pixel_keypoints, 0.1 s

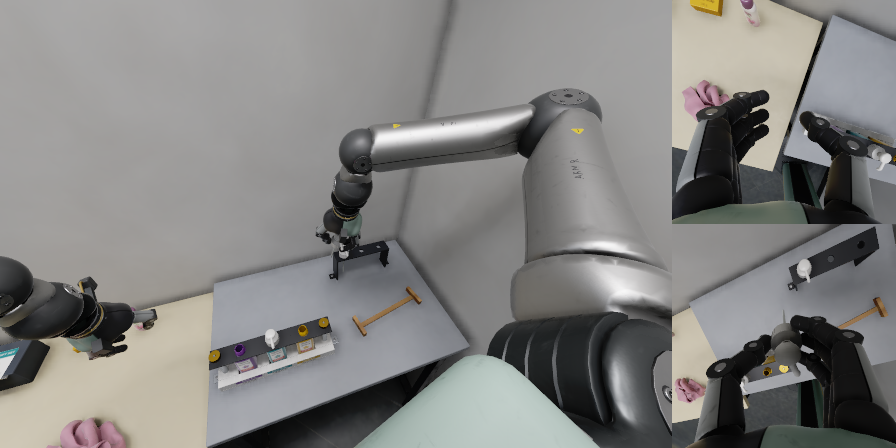R 2 45 684, -13 50 85, 99 8 10, 29, tips 0 -22 145, 23 16 145, 0 25 147, -23 16 145. L -448 236 551, -17 49 85, 85 -37 38, 35, tips 0 28 144, 23 -25 147, 0 -25 146, -23 -25 146. Base. Camera 1660, 0 -75 -66

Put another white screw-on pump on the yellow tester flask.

R492510444481546447493547445t500505498i500501500m500490498r500500500 L262646500313648502280670498t500500500i500500500m500500500r500500500 B500500500
